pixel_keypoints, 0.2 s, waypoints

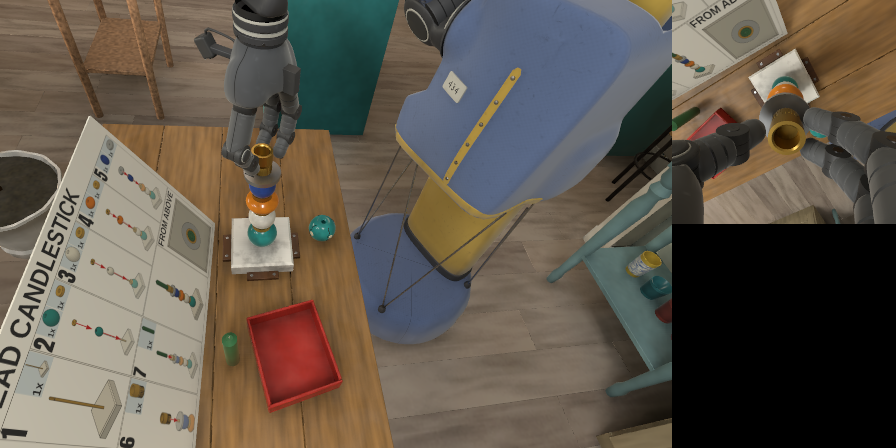R -110 -106 569, -15 60 79, 42 -68 60, 32, tips 0 -28 176, 15 27 178, -15 26 178. Camera 663, 16 -60 -79

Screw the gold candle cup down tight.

R426285500425410501427377497t500501500i500500500m500500500
